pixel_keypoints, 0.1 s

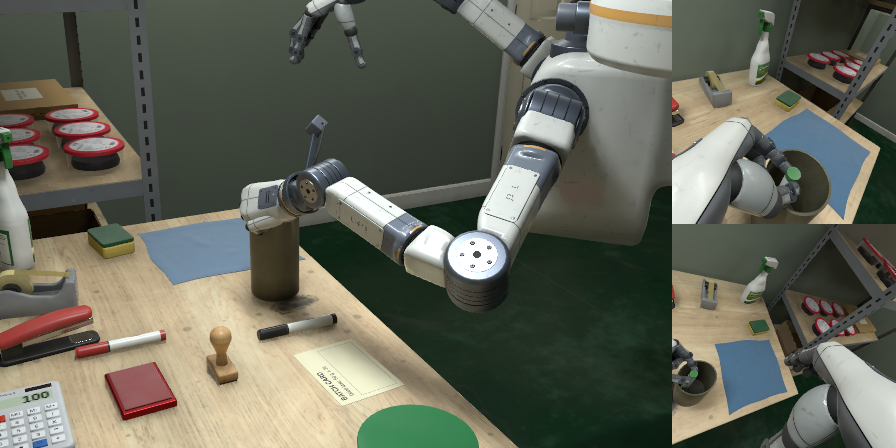R -14 -279 1279, -2 93 38, -95 -14 29, 96, tips 15 -12 123, 21 106 124, 4 106 125, -13 107 122, -28 104 102. L -108 -18 1275, 7 30 95, 100 4 -8, 4, tips 15 -33 124, 16 -59 126, 7 -45 63, -10 -43 56, -22 -42 51. Camera 624, 2 -93 -38

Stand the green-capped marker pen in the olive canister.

R491146500 L424446500441483500430482500t499496499i501504499m500500500r500500500l500500500
